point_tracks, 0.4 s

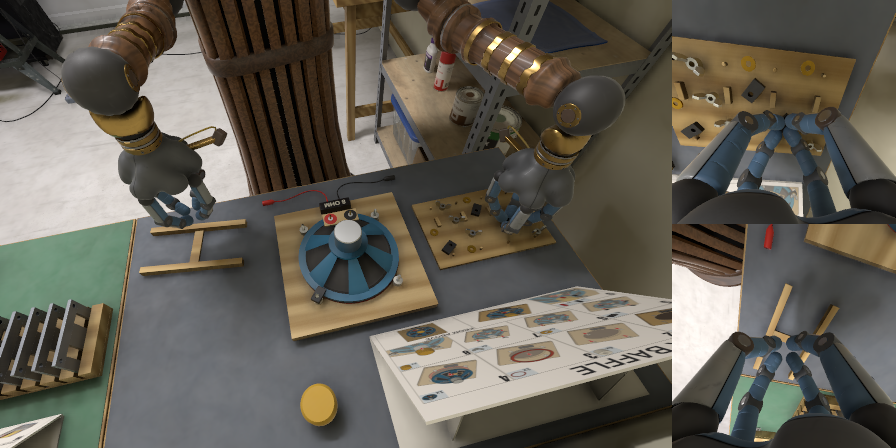R -291 -26 656, 4 56 83, -30 80 -52, 17, tips 0 -18 179, 18 0 179, 0 18 178, -18 0 179. L 374 -13 703, 4 55 83, 44 -76 48, 14, tips 0 16 176, 12 0 177, 0 -17 177, -11 0 177. Base. Camera 621, -4 -56 -83
0: (161.8, 168.5, 0.557)
1: (195.3, 203.0, 0.666)
2: (185.6, 217.1, 0.647)
3: (0.000, -0.018, 0.179)
4: (0.018, 0.000, 0.179)
5: (0.000, 0.018, 0.178)
6: (-0.018, 0.000, 0.179)
10: (534.0, 180.3, 0.603)
11: (509.6, 211.3, 0.711)
12: (506.8, 223.1, 0.695)
13: (0.000, 0.016, 0.176)
14: (0.012, 0.000, 0.177)
15: (0.000, -0.017, 0.177)
16: (-0.011, 0.000, 0.177)
base: (0.000, 0.000, 0.000)

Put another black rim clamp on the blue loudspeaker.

0: (161.9, 168.5, 0.557)
1: (195.3, 203.0, 0.666)
2: (185.7, 217.2, 0.647)
5: (0.000, 0.018, 0.179)
10: (535.3, 178.0, 0.598)
11: (509.9, 212.0, 0.703)
12: (508.3, 219.0, 0.693)
13: (0.000, 0.010, 0.173)
14: (-0.001, 0.000, 0.169)
15: (0.000, -0.005, 0.170)
16: (0.001, 0.000, 0.169)
